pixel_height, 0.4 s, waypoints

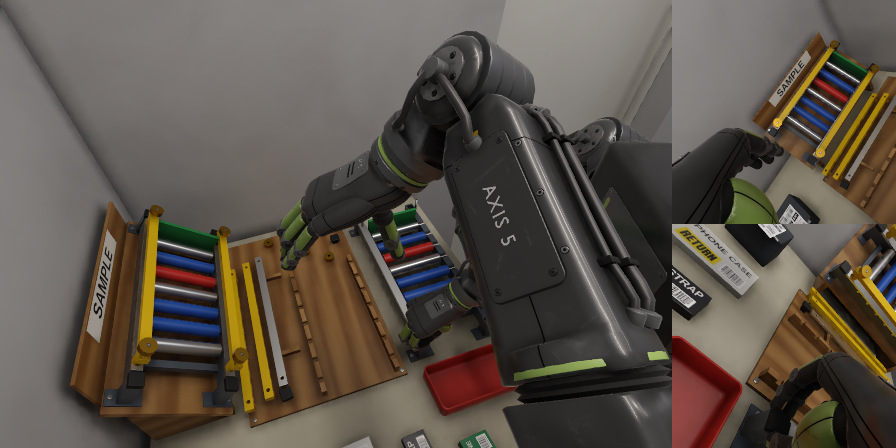R 134 728 390, -5 99 12, -96 -2 -29, 18, tips 14 30 124, 24 62 125, 6 63 124, -10 43 56, -22 42 51. L -9 323 292, 0 100 0, 99 0 -13, 96, tips 15 12 123, 21 -106 124, 4 -106 125, -13 -107 122, -28 -104 102. Base. Camera 782, -5 70 72, 100 6 0

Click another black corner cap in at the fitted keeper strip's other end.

R422338059500500501485t502520493i499491497m499491496r500499500l500500500 L345247459 B500500500
